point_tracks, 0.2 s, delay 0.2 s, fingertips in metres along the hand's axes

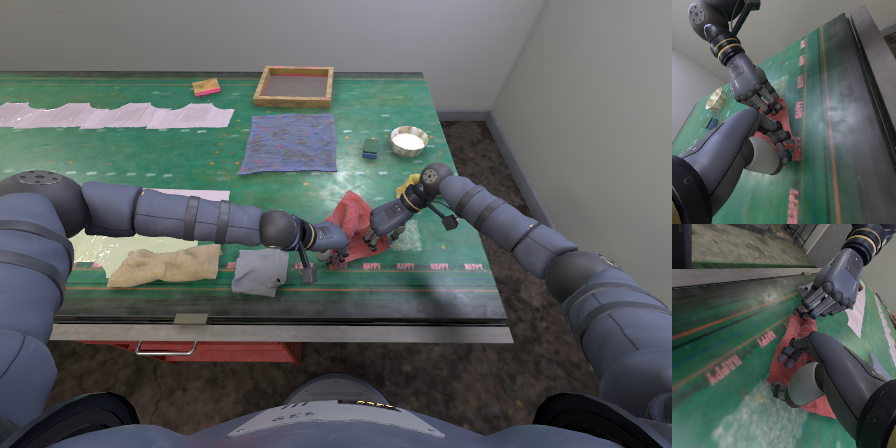R 126 51 740, -2 58 82, -94 26 -21, 31, tips 15 26 123, 24 73 125, 6 70 125, -10 41 59, -21 40 53. L -5 88 681, 3 56 83, -89 40 -24, 0, tips 17 -41 123, 25 -55 126, 7 -53 125, -10 -43 56, -22 -42 51. Base. Head 0 55. Camera 1499, 0 -57 -82
0: (390.2, 215.2, 0.642)
1: (390.2, 239.3, 0.745)
2: (373.3, 244.5, 0.734)
3 thumb: (0.015, 0.026, 0.123)
4 index: (0.024, 0.073, 0.125)
5 middle: (0.006, 0.070, 0.125)
6 ring: (-0.010, 0.041, 0.059)
7 little: (-0.021, 0.040, 0.053)
10: (331.1, 233.0, 0.582)
11: (329.4, 260.3, 0.679)
12: (336.6, 256.8, 0.684)
13 thumb: (0.017, -0.041, 0.123)
14 index: (0.025, -0.055, 0.126)
15 middle: (0.007, -0.053, 0.125)
16 ring: (-0.010, -0.043, 0.056)
17 little: (-0.022, -0.042, 0.051)
base: (0.000, 0.000, 0.000)
head: (0.001, 0.960)

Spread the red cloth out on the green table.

0: (391.2, 216.3, 0.646)
1: (390.3, 240.4, 0.749)
2: (375.8, 244.9, 0.740)
3 thumb: (0.016, 0.030, 0.123)
4 index: (0.023, 0.065, 0.125)
5 middle: (0.006, 0.065, 0.124)
6 ring: (-0.010, 0.041, 0.062)
7 little: (-0.021, 0.040, 0.056)
10: (332.0, 232.7, 0.584)
11: (330.2, 260.0, 0.681)
12: (337.3, 256.6, 0.686)
13 thumb: (0.017, -0.056, 0.116)
14 index: (0.021, -0.043, 0.121)
15 middle: (0.006, -0.044, 0.120)
